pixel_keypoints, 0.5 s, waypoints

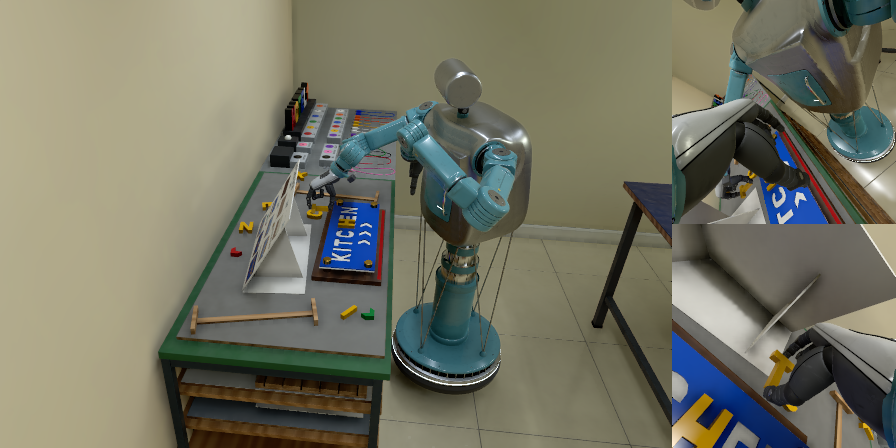R -54 -64 1874, -2 86 51, -100 -4 2, 33, tips 15 16 124, 15 83 126, 7 45 63. L 241 -123 1632, -3 86 50, -21 49 -85, 51, tips 15 -2 125, 15 -92 125, 6 -44 74. Base. Camera 1820, 2 -86 -50

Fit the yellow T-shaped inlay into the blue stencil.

R500442444505491445494489446t501515497i502485498m500500500 L597380473589443474594429473t500500500i500499501m500500500
